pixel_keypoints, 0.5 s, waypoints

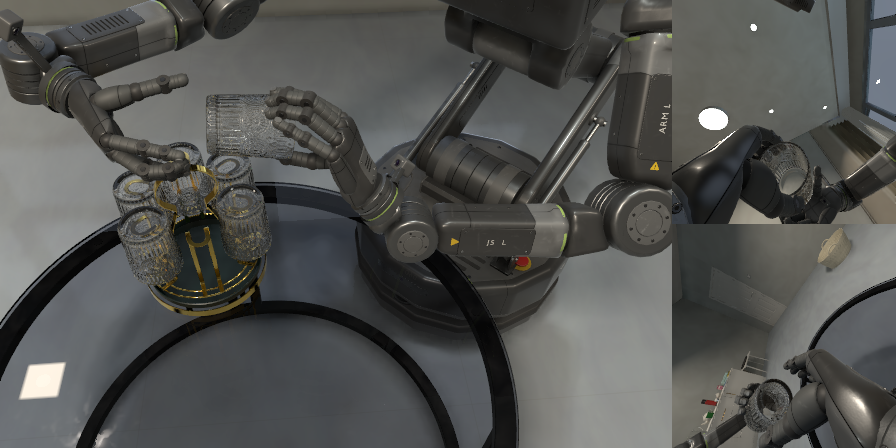R -191 -126 701, 100 -8 0, 7 92 -38, 95, tips 15 -8 124, 21 102 126, 4 102 125, -12 103 122, -27 98 106. L -73 -120 724, -97 -24 3, -14 65 74, 70, tips 16 -7 125, 21 -92 126, 4 -91 125, -12 -88 122, -27 -89 109. Camera 835, 0 -65 -76

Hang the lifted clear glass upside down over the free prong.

R245356499345285499343404502t500499500i501500500m500500500r500500500l499503498 L532386499437384490442313506t501470496i499514501m501512499r500500500l500499500
